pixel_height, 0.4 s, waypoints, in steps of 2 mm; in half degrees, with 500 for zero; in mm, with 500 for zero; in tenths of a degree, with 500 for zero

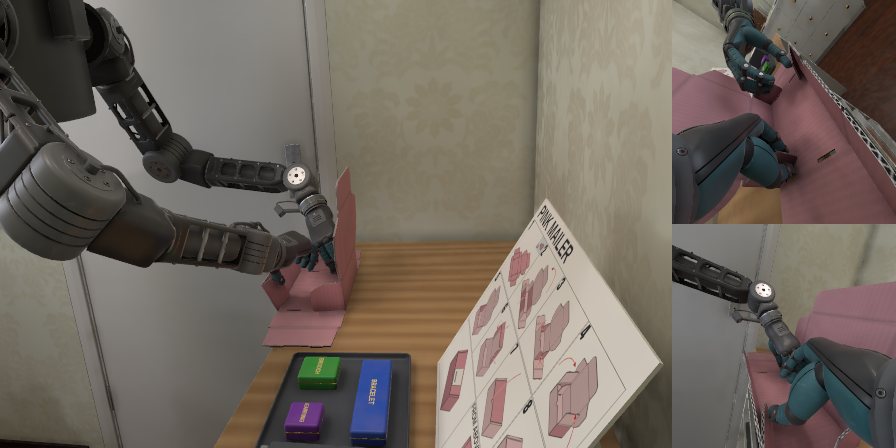R -122 399 1038, -4 83 56, 63 -41 65, 43, tips 16 19 124, 21 76 125, 4 76 125, -13 77 122. L -27 445 1158, 42 91 2, -6 1 100, 0, tips 18 -43 122, 22 -55 123, 5 -53 124, -12 -53 120. Base. Camera 1283, -2 28 96, 100 7 0

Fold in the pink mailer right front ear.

R296270446488512477499t500500500i500499500m500500500r500499500 L338272411502500501500t501479490i498512496m500504498r500500500 B500500500
